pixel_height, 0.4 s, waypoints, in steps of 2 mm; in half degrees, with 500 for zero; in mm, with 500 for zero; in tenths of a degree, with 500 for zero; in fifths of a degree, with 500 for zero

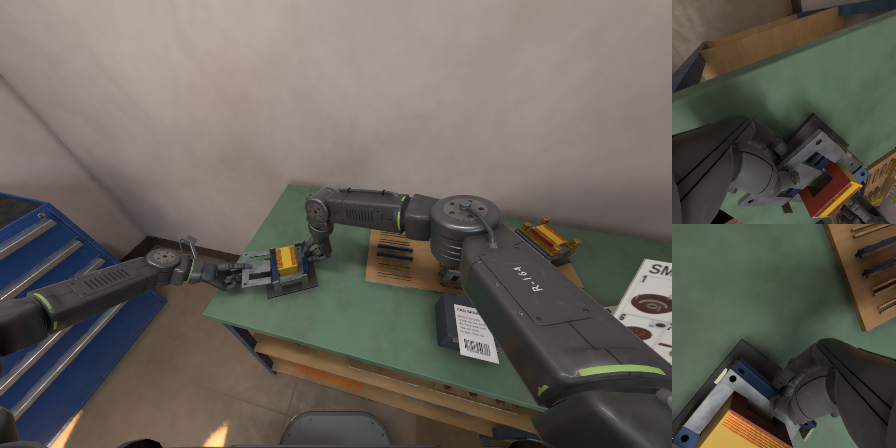R -86 543 393, -69 70 -18, 69 71 12, 1, tips 12 32 104, 20 45 106, 4 46 104, -8 35 47, -18 35 43. L -247 550 354, 98 -4 20, -3 -100 -7, 0, tips 13 -32 104, 21 -45 105, 6 -45 105, -9 -36 47, -18 -35 43. Base. Head 0 46. Camera 1463, 0 72 69, 100 0 0

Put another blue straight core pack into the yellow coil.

R303255460500495500499t502513495i499492497m500494497r500500500l500500500 L251267456500496500499t501483493i497509497m498508496r500500500l501501501 B500500500 E501500
